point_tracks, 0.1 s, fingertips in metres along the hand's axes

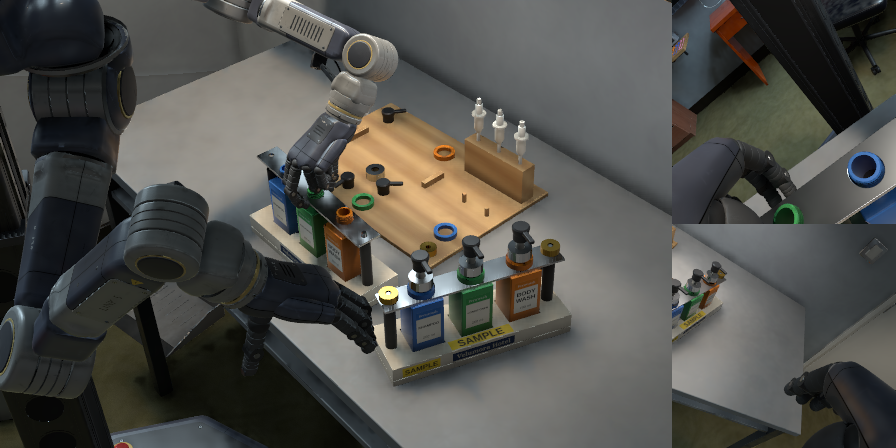R -33 126 1084, 7 77 63, 92 -29 26, 96, tips 15 -12 123, 21 106 124, 4 106 125, -13 107 122, -28 104 102. L -34 -52 1685, 7 77 63, 80 -42 43, 37, tips 15 -20 124, 24 -72 125, 6 -73 125, -10 -43 56, -22 -41 51. Base. Camera 1160, -7 -77 -63
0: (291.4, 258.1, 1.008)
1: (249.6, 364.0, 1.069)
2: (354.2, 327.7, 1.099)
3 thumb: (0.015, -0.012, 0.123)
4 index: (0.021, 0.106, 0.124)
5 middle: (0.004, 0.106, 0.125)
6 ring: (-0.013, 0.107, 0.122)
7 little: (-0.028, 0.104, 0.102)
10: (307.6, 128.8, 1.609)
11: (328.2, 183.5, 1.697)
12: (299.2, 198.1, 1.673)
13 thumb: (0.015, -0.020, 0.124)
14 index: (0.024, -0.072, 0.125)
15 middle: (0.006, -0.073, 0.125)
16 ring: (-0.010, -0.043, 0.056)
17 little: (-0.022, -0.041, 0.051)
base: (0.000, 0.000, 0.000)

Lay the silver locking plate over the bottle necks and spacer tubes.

0: (291.4, 258.1, 1.008)
1: (249.6, 364.0, 1.069)
2: (354.2, 327.8, 1.099)
10: (307.9, 133.5, 1.614)
11: (324.8, 189.7, 1.699)
12: (303.3, 200.6, 1.681)
13 thumb: (0.015, -0.033, 0.122)
14 index: (0.023, -0.065, 0.125)
15 middle: (0.006, -0.067, 0.124)
16 ring: (-0.011, -0.042, 0.056)
17 little: (-0.021, -0.041, 0.052)
